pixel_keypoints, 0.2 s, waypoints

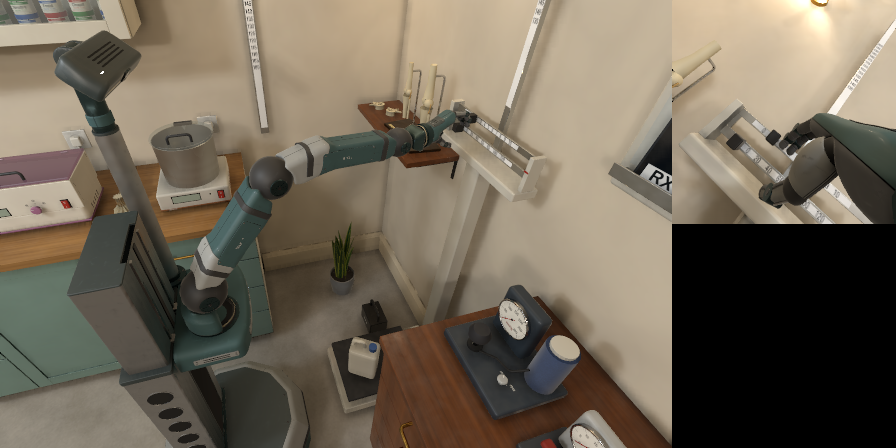R 358 -270 1072, 69 22 69, 54 -80 -28, 58, tips 16 10 124, 21 83 125, 4 84 125. Camera 1740, 0 -76 -65

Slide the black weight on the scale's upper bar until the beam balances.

R584342491597386493614347491t500500500i500500500m500500500
